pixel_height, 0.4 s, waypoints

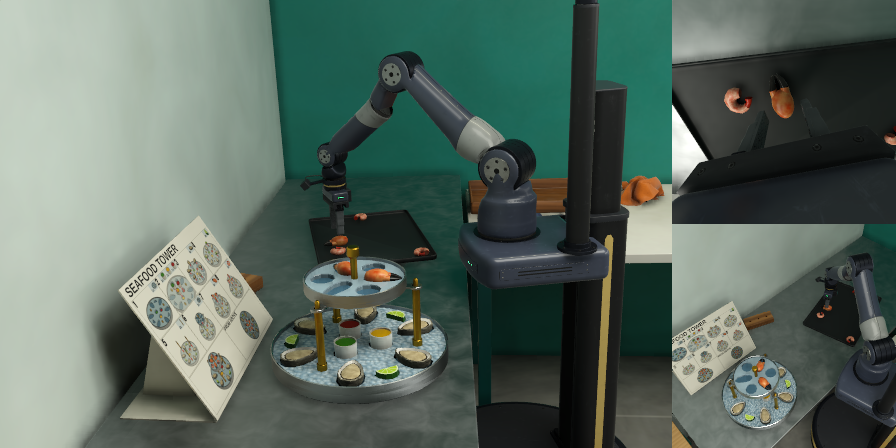R -43 702 2071, 0 100 0, -29 0 96, 49. Base. Camera 761, -2 32 95, 100 7 0

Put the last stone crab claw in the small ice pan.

R337236030500501500500 B500500500
